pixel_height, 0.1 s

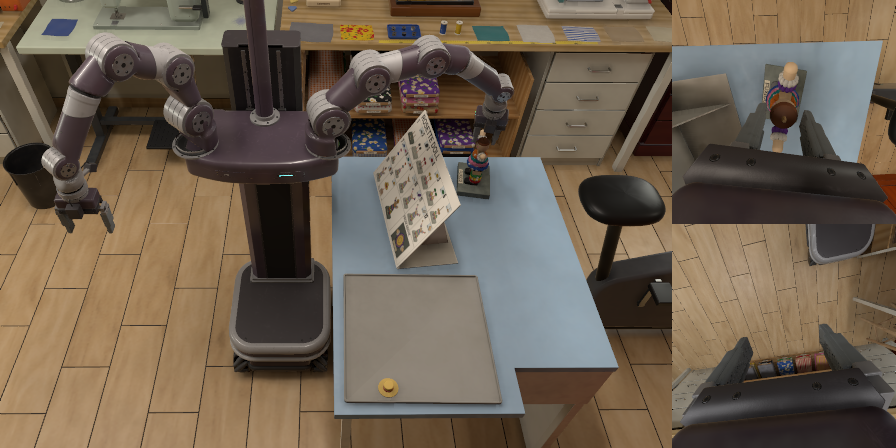R -625 1125 977, 0 100 0, 100 0 1, 94. L 494 1176 1412, 3 98 18, 98 1 -20, 48. Base. Camera 1374, 1 75 66, 100 -1 0

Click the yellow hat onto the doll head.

R090226249500500500500 L483134232498500500500 B500500500
